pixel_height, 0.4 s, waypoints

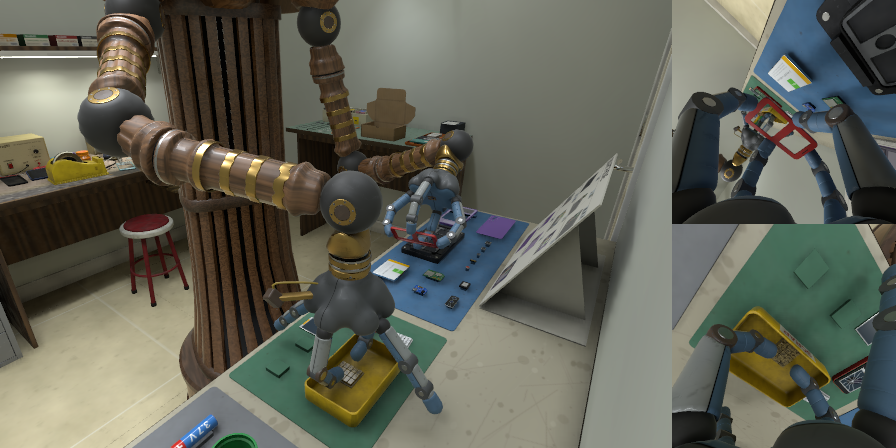R 21 464 475, 0 100 -1, 59 0 80, 33, tips 0 -26 163, 146 0 158, 0 26 163, -145 0 158. L 184 385 797, -45 57 -69, 38 82 43, 41, tips 0 30 177, 62 1 178, 1 -31 178, -61 0 178. Camera 484, 0 41 91, 100 -1 0

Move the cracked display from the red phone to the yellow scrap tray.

R350342046501540500501t500500500m500500500r499500500 L415234098500500500485t501473485i447499477m500545469r553499476
